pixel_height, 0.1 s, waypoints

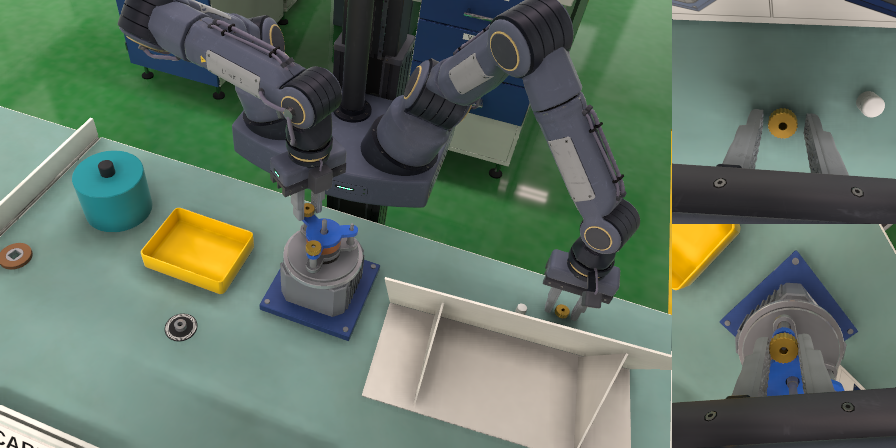R -14 738 697, -1 100 0, 84 0 55, 24. L 449 900 621, 0 100 -1, -94 0 35, 36. Base. Camera 916, 3 74 67, 100 -4 0

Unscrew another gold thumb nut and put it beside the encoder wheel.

R308208178500483499477 L562308016501499499500 B500500500
